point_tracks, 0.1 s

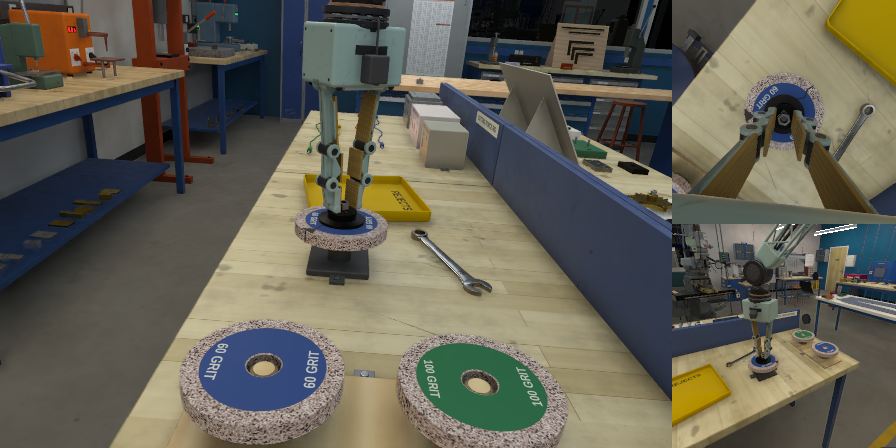R 12 -47 736, -6 92 38, 83 -17 54, 27. Base. Camera 358, 6 -92 -38
0: (348.1, 113.5, 0.691)
1: (329.7, 194.5, 0.724)
2: (354.9, 190.5, 0.749)
base: (0.000, 0.000, 0.000)

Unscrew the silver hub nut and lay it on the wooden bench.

0: (348.0, 113.6, 0.691)
1: (327.2, 192.8, 0.730)
2: (357.4, 192.2, 0.742)
